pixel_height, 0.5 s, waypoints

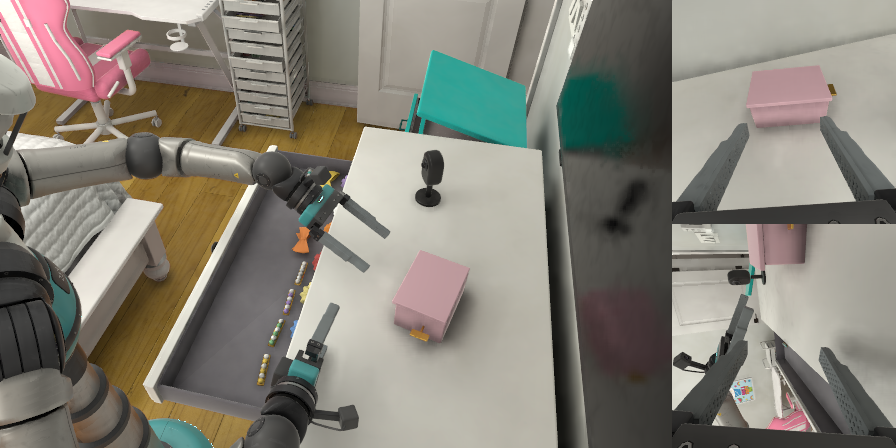R -21 735 465, 28 30 91, -23 94 -23, 80. L 61 709 623, 79 45 -41, -46 0 -89, 80. Camera 891, -1 72 69, 100 1 0

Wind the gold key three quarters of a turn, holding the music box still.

done
